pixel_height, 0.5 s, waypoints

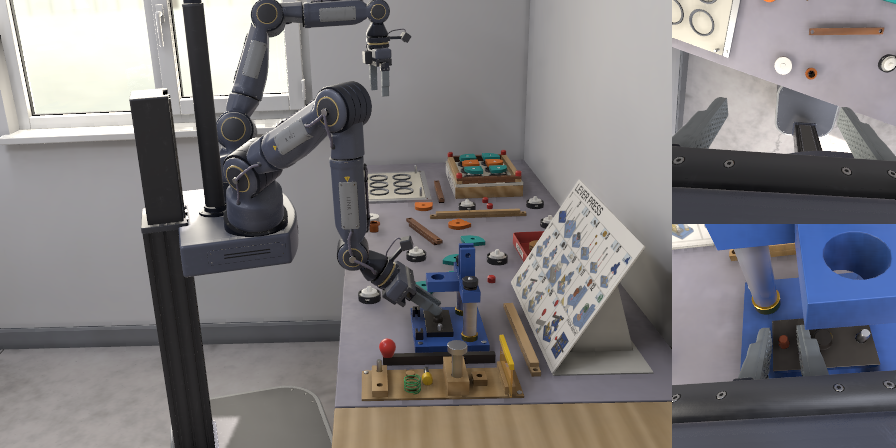R 182 725 1427, 79 62 -3, -4 0 -100, 25. L 111 361 2140, 0 100 0, 23 0 -97, 110. Base. Camera 772, -2 34 94, 100 5 0

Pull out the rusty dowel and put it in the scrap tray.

R434305047500500500475 B500500500
